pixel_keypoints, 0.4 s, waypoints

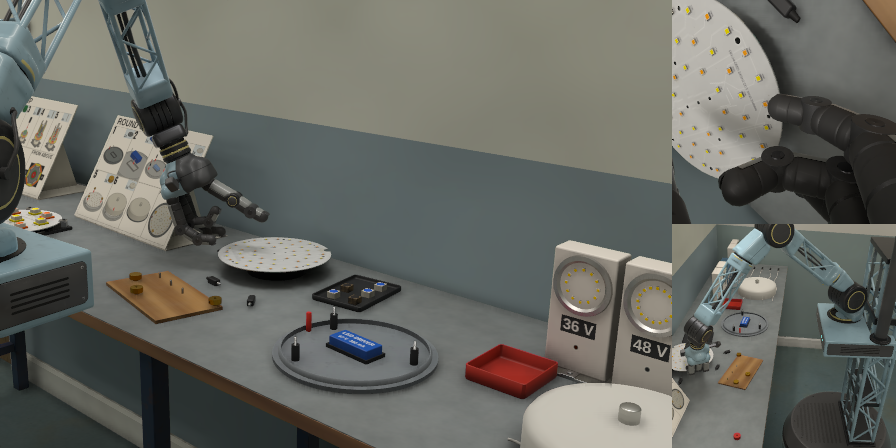R -250 25 1763, 39 90 17, -90 34 28, 65, tips 0 -113 164, 30 -4 167, 0 -25 119, -30 -4 167. Camera 570, 2 -96 -27

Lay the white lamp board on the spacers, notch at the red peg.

R356467506397537506365555505t500501500i500500501m500500500r500500501
